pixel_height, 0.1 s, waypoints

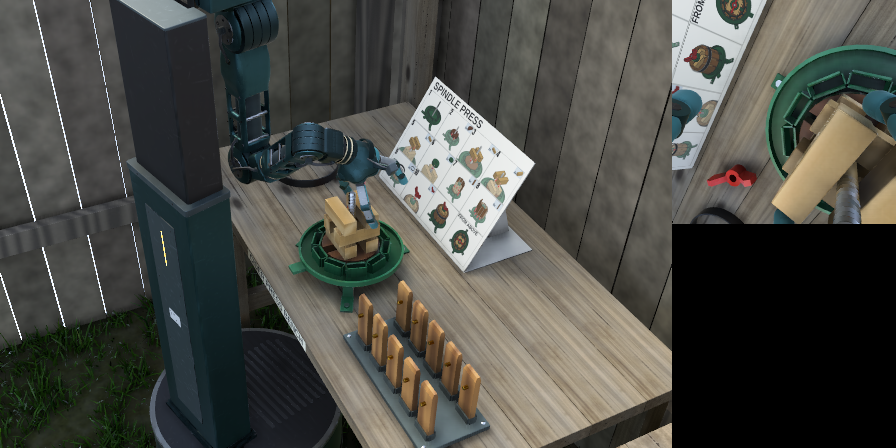R 91 1114 1478, 34 92 16, -84 38 -38, 129, tips 0 -74 153, 62 36 154, -63 36 153. Base. Camera 1302, 0 63 78, 100 -1 0

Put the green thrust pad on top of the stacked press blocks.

R373196187500500500504t500500500i503502500m498502500 B500500500
